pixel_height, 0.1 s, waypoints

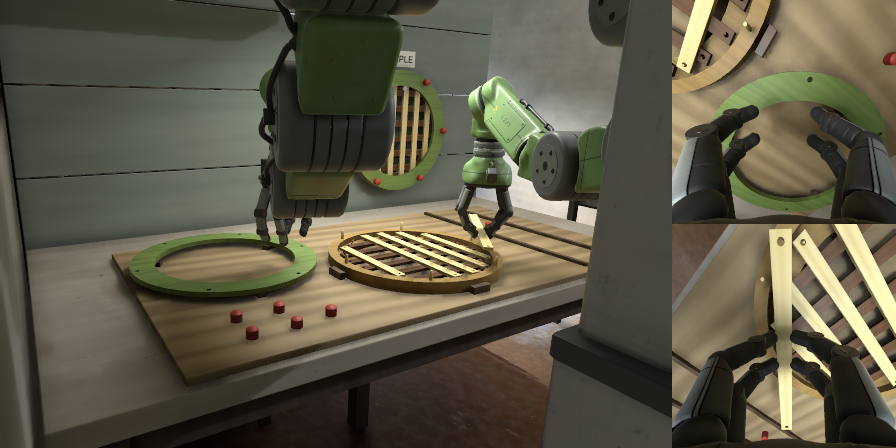R 302 267 1003, 0 100 0, -99 0 15, 12, tips 18 -14 146, 18 14 146, -18 14 146, -18 -14 146. L -88 260 917, 0 100 0, -41 0 -91, 57, tips 18 37 147, 18 -36 146, -18 -37 146, -18 37 146. Base. Camera 350, 1 25 97, 100 -3 0

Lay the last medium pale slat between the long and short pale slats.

R450231083499473500488t500515493i500479490m500477489r500523489 L285231091501522500499t500500500i500500500m500500500r500500500 B500500500
